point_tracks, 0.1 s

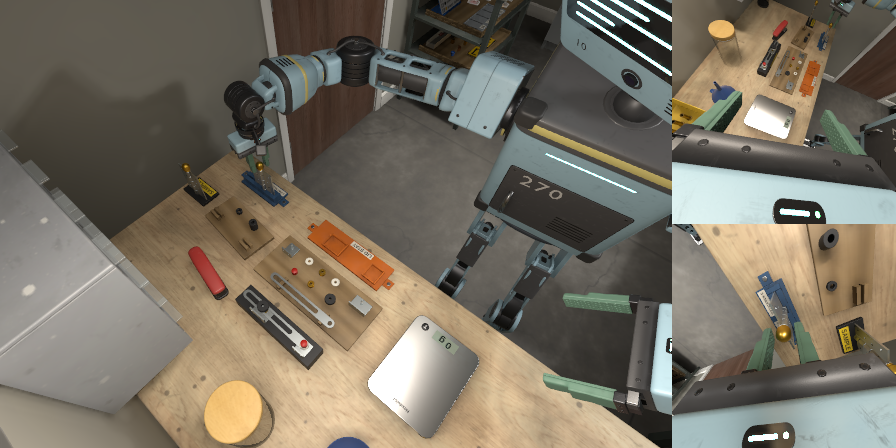R -207 -161 1041, -1 55 84, -80 50 -33, 29. L 297 149 500, -67 3 74, 49 -73 48, 110. Base. Camera 917, 0 -54 -84
0: (250.5, 130.0, 0.940)
1: (266.2, 159.3, 1.049)
2: (250.3, 167.4, 1.032)
10: (690.0, 359.4, 0.411)
11: (574.3, 297.0, 0.531)
12: (553.7, 385.0, 0.469)
base: (0.000, 0.000, 0.000)

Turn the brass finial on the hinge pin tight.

0: (250.7, 129.8, 0.940)
1: (263.7, 157.2, 1.053)
2: (253.5, 169.3, 1.029)
10: (690.2, 359.3, 0.411)
11: (574.5, 297.0, 0.531)
12: (553.9, 384.9, 0.469)
